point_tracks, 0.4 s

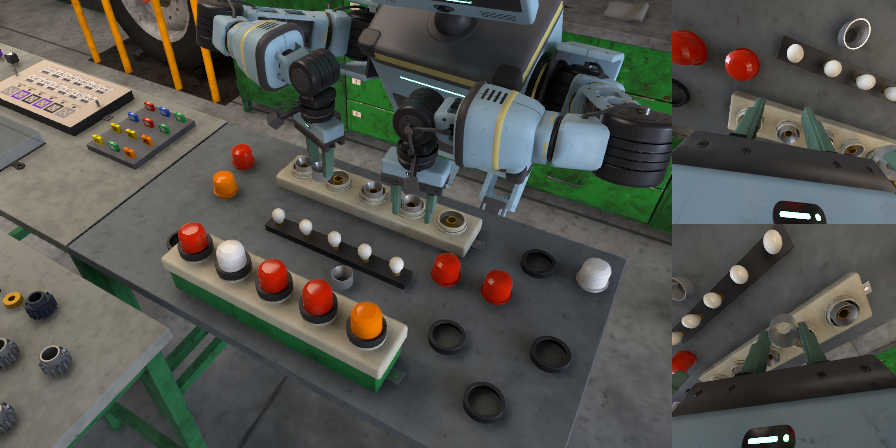R -31 -122 1118, 4 72 69, -58 -55 60, 40. L 143 -23 1010, 4 72 70, -90 -27 34, 52. Base. Camera 816, -4 -72 -70
0: (316.5, 114.0, 1.035)
1: (328.4, 171.2, 1.100)
2: (312.0, 157.2, 1.136)
10: (415.5, 159.1, 0.926)
11: (393.5, 205.4, 1.022)
12: (430.0, 215.7, 0.998)
base: (0.000, 0.000, 0.000)

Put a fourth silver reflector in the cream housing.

0: (334.2, 113.9, 1.097)
1: (345.6, 166.9, 1.165)
2: (327.6, 155.9, 1.196)
10: (415.3, 162.1, 0.920)
11: (393.2, 208.6, 1.016)
12: (429.9, 219.0, 0.992)
